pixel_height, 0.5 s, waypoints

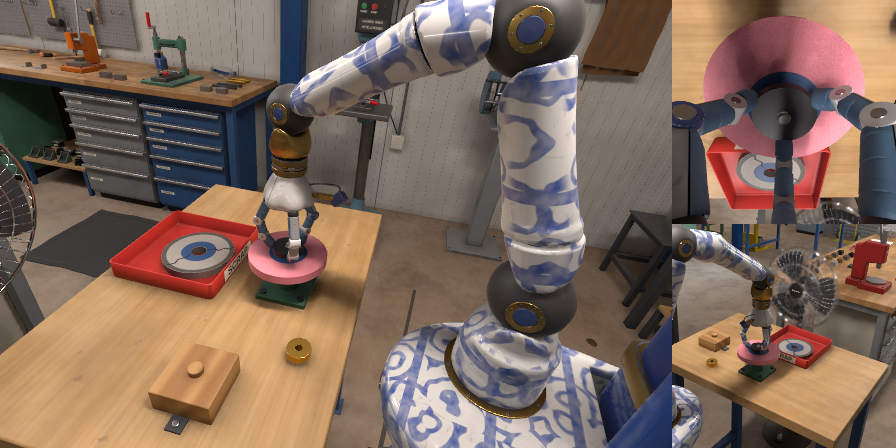R -58 395 562, 0 100 0, -69 0 -72, 51, tips 0 -33 146, 29 17 146, -29 17 146. Base. Camera 503, 4 52 85, 100 -8 0

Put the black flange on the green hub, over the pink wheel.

R287245106500500500485t500527489i465482481m533480481 B500500500
